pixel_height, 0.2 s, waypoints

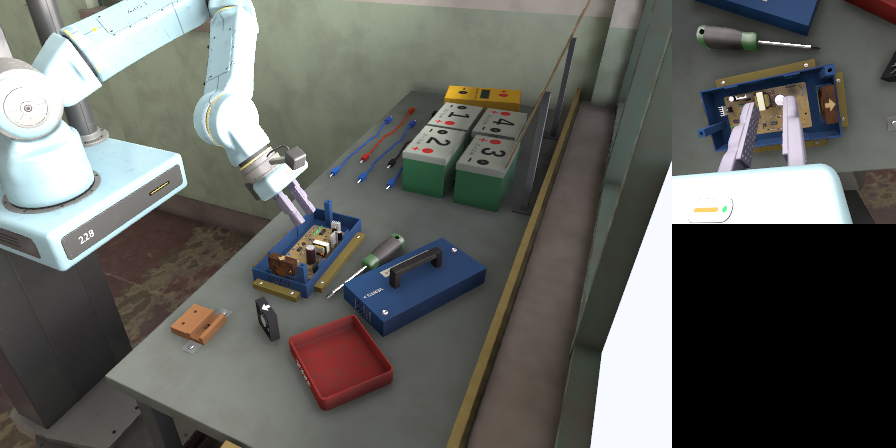R -81 471 721, 55 79 -28, -46 0 -89, 26. Camera 582, -2 56 83, 100 4 0

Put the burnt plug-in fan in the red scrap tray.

R287233093500500500500
